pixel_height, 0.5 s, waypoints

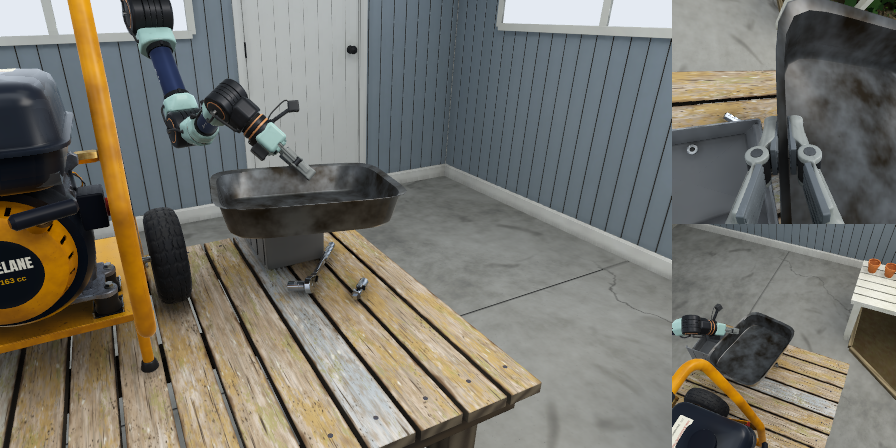R -70 340 1036, 73 68 -9, 24 -38 -89, 6. Base. Camera 563, -1 41 91, 100 1 0

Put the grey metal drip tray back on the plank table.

R317177211501501497494 B500500500
